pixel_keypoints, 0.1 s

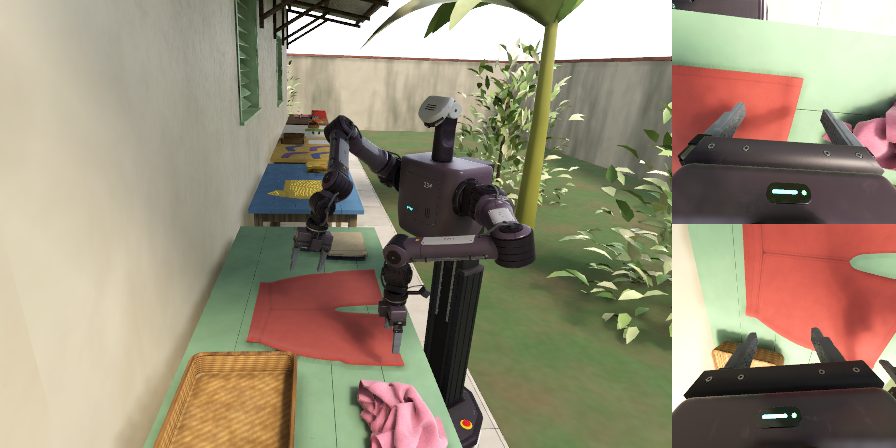R -93 133 1316, -25 92 31, 94 14 32, 77. L 165 333 1237, -3 94 35, 7 35 -93, 110. Base. Camera 1625, 3 -94 -35

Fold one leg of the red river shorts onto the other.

R475515501451562503480571494 L558613500 B500500500
